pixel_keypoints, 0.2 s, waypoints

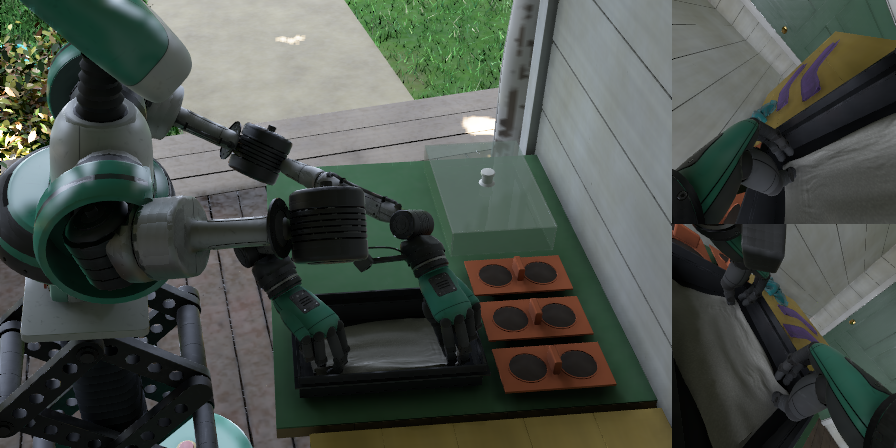R -12 225 1391, 15 91 39, 68 19 -71, 16, tips 15 30 124, 24 61 126, 6 61 125, -10 40 62, -21 39 56. L 188 212 1405, 22 91 36, -32 -28 90, 15, tips 15 -30 124, 24 -61 126, 7 -61 125, -10 -40 62, -21 -39 56. Base. Camera 1856, -1 -79 -61

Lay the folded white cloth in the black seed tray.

R480610500482702502501714497t500497500i500506500m500506501r500500502l500500502 L601596500609684503620702496t499504500i500493500m500493500r500500501l500501503 B500500500
